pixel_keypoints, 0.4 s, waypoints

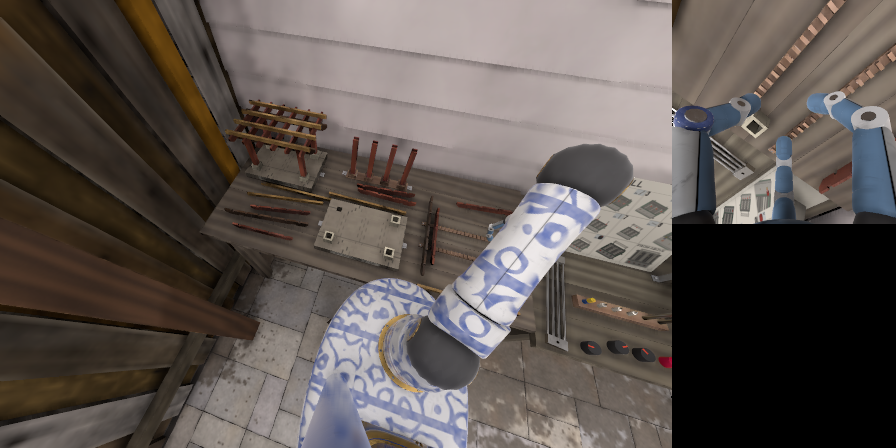R 568 65 784, -2 60 80, 10 -80 59, 51, tips 0 -33 147, 29 17 147, -29 17 147. Base. Camera 824, 0 -49 -87

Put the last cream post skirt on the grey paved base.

R712513517685553518683532509i501501500m500499500 B500500500
